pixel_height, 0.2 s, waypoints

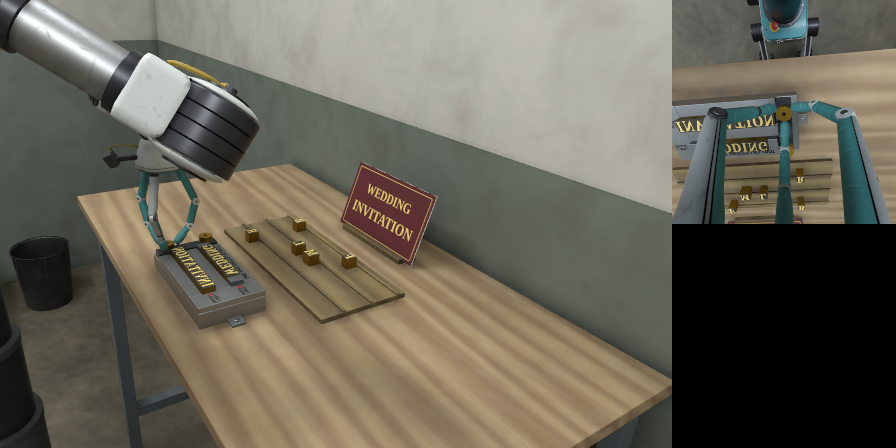R -307 465 965, 0 100 0, 3 0 100, 26, tips 0 -19 198, 18 8 199, -15 11 199. Base. Camera 529, 1 40 92, 100 -3 0

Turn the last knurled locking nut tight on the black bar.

R166236070500500500501t500500500i501501500m499500500 B500500500
